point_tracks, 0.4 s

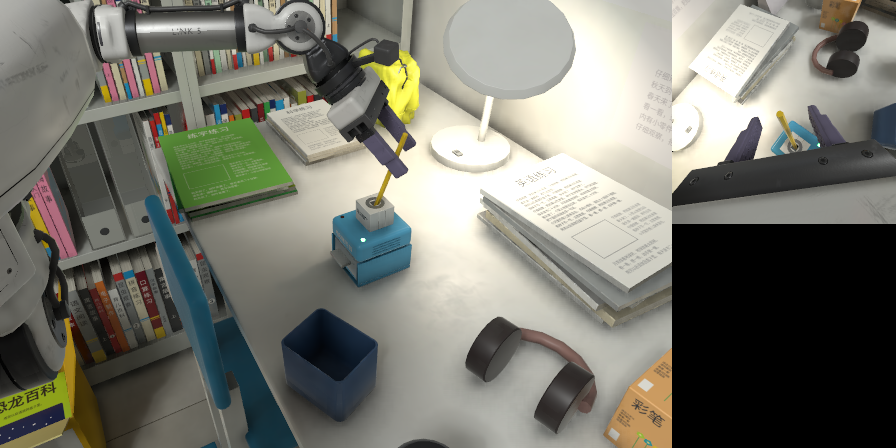R 94 -100 770, 64 69 33, -26 60 -76, 65. Camera 614, -2 -78 -62
0: (347.6, 88.4, 0.730)
1: (405.7, 138.9, 0.802)
2: (395.8, 169.0, 0.738)

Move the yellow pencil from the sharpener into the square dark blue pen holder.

0: (351.4, 95.7, 0.736)
1: (407.6, 149.2, 0.798)
2: (400.9, 170.7, 0.753)
